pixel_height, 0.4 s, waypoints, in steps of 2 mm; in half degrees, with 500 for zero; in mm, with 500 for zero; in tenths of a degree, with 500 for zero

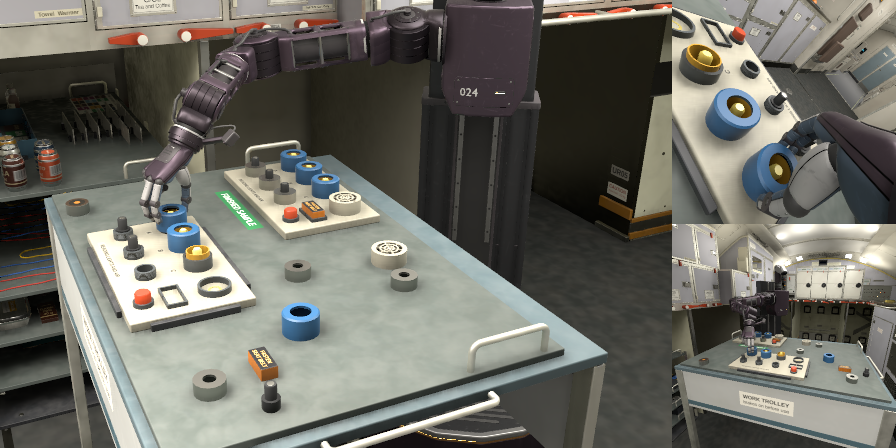R -288 577 1341, -2 100 -1, -67 -2 -74, 47, tips 13 8 104, 20 68 105, 6 68 105, -9 36 47, -18 35 43. Base. Camera 1438, 0 41 91, 100 0 0

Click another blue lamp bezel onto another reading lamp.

R169213428500500500499t501499500i500501500m500501500r500500500l500500500 B500500500
